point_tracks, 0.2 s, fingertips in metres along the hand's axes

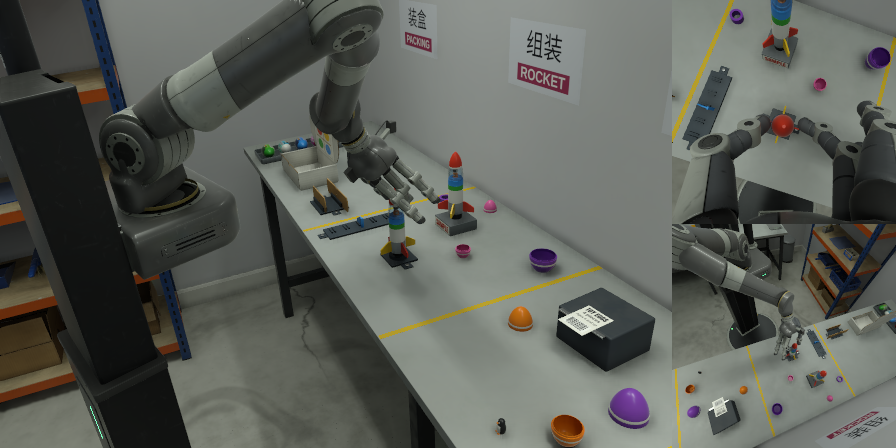R 136 -65 1351, 50 60 62, 58 29 -76, 37, tips 0 -31 175, 30 102 172, 0 30 178, -30 112 168. Camera 742, -10 -88 -46
0: (369.7, 160.3, 1.277)
1: (385.7, 191.8, 1.373)
2: (401.8, 198.1, 1.330)
3 thumb: (0.000, -0.031, 0.175)
4 index: (0.030, 0.102, 0.172)
5 middle: (0.000, 0.030, 0.178)
6 ring: (-0.030, 0.112, 0.168)

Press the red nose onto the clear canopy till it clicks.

0: (369.7, 160.3, 1.277)
1: (384.6, 191.4, 1.376)
2: (403.0, 198.5, 1.327)
3 thumb: (0.000, -0.035, 0.175)
4 index: (0.030, 0.118, 0.162)
5 middle: (0.000, 0.033, 0.178)
6 ring: (-0.030, 0.122, 0.160)
